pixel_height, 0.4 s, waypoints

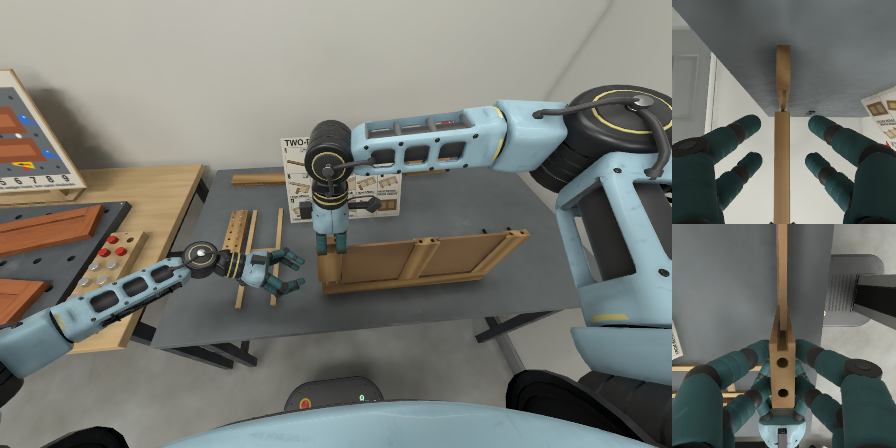R -13 402 269, -3 100 -2, 11 -2 -99, 12, tips 19 -15 130, 19 13 130, -19 13 131, -19 -15 131. L -100 534 262, 87 48 9, -10 0 99, 38, tips 19 27 131, 19 -27 131, -19 -27 131, -19 27 131. Base. Camera 666, 0 78 63, 100 0 0

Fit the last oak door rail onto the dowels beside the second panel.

R329242264500501499488t500524487i500462473m500460470r500540472 L296273132500500500499t500500501i500500500m500500500r500499500 B500500500
